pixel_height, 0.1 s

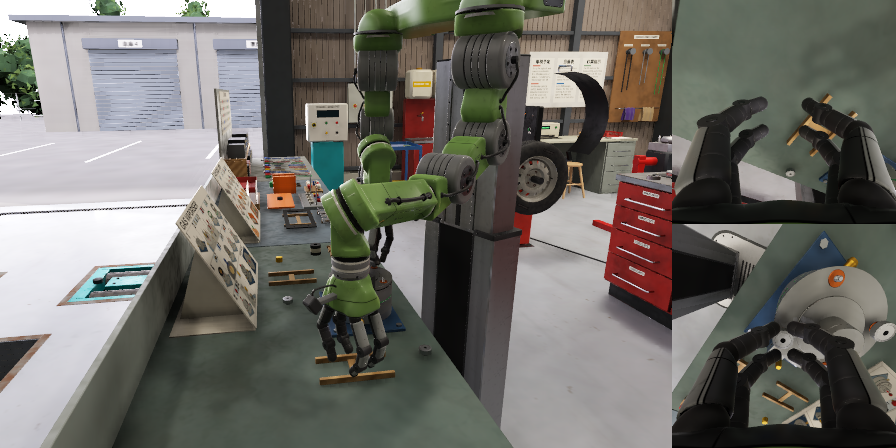R 90 388 1056, -1 100 -1, -61 -2 -79, 7, tips 18 -11 147, 18 11 147, -18 11 146, -18 -11 147. L 21 419 662, 0 100 1, -65 0 76, 37, tips 19 27 146, 18 -26 147, -18 -26 147, -18 27 146. Base. Camera 519, 0 28 96, 100 1 0

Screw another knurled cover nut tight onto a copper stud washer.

R373254134502442499502t500499500i500502500m500501500r500498501 L350356100500500500501t500500500i500499500m500500500r500500500 B500500500
